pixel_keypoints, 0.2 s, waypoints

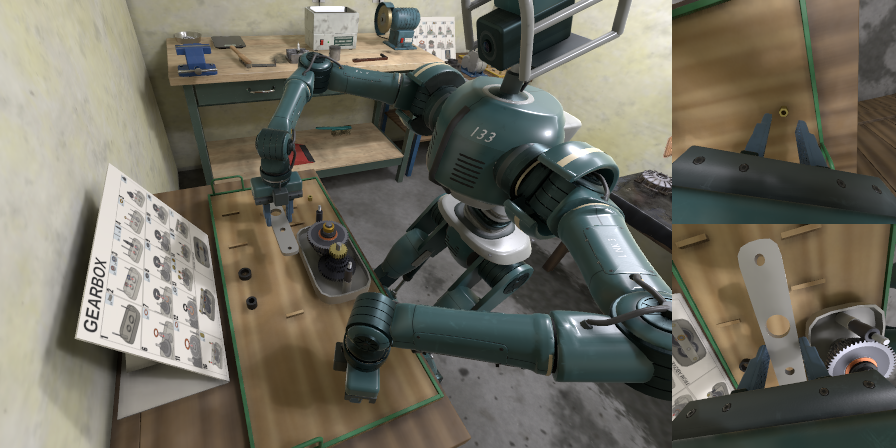R -144 -13 834, -7 73 68, 93 -20 31, 42. L 36 283 587, -6 73 68, -10 67 -73, 34. Base. Camera 676, 7 -73 -68

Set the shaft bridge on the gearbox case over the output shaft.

R455422458445486464466480460 L527689500 B500500500
